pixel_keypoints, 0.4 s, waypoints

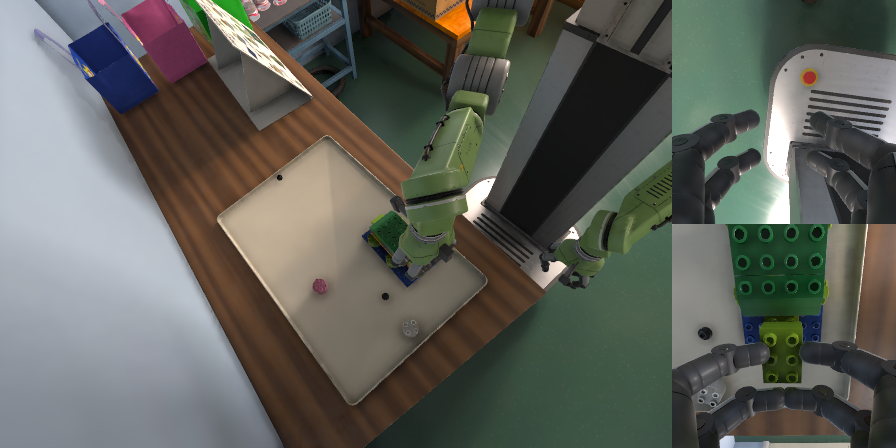R 176 70 692, 17 43 89, 79 -60 14, 21, tips 18 -17 131, 18 19 131, -18 6 127, -18 -6 127. L 590 122 907, 17 42 89, -71 -58 41, 40, tips 18 28 146, 18 -28 146, -18 -28 146, -18 28 146. Base. Camera 1516, -17 -43 -89

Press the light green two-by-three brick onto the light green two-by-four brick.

R591513505580556505589544503t500508495i500488494m500498499r500504498 L743544500710556502734580498t500500500i500499500m500499500r500501500 B500500500
